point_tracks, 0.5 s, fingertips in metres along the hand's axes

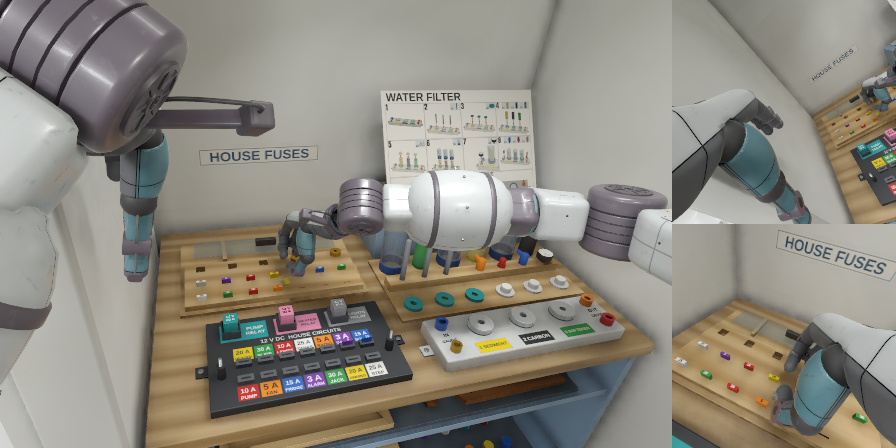R -105 87 965, -40 83 40, -37 -54 75, 11, tips 24 36 133, 26 80 135, 9 54 93. L -207 -14 459, -26 72 65, 32 70 -64, 119, tips 22 14 152, 30 -130 154, 6 -130 154. Base. Camera 650, 7 -85 -52
0: (307.0, 217.1, 0.917)
1: (288.0, 268.0, 0.953)
2: (283.8, 259.2, 0.976)
3 thumb: (0.024, 0.036, 0.133)
4 index: (0.026, 0.080, 0.135)
5 middle: (0.009, 0.054, 0.093)
10: (126.9, 104.8, 0.381)
11: (134.7, 260.3, 0.415)
12: (130.2, 167.0, 0.504)
13 thumb: (0.022, 0.014, 0.152)
14 index: (0.030, -0.130, 0.154)
15 middle: (0.006, -0.130, 0.154)
base: (0.000, 0.000, 0.000)

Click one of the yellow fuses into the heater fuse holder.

0: (306.2, 231.0, 0.934)
1: (287.6, 280.5, 0.970)
2: (283.4, 271.6, 0.993)
4 index: (0.026, 0.081, 0.136)
10: (127.0, 104.8, 0.381)
11: (134.7, 260.2, 0.415)
12: (130.2, 167.0, 0.504)
